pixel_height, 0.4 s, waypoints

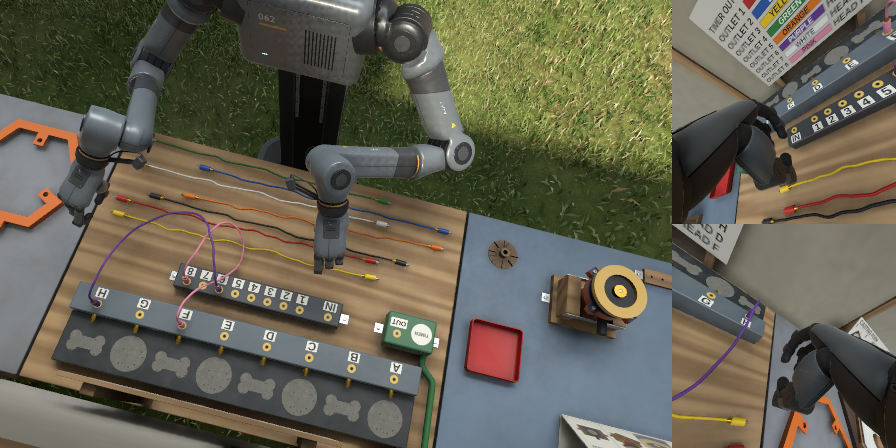R -451 1079 450, -13 99 -1, -52 -8 -85, 11, tips 17 27 107, 26 65 109, 6 44 75, -13 40 67. L 72 1076 358, 9 100 -1, 3 1 100, 12, tips 18 -27 108, 26 -66 109, 6 -44 75, -13 -40 67. Base. Camera 1236, 8 92 37, 100 -9 0

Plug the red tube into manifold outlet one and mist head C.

R110188085519496550501t500500500i500500500m500500500r500500500 L371251088483493446501t500500501i500499500m500500500r500500500 B500500500
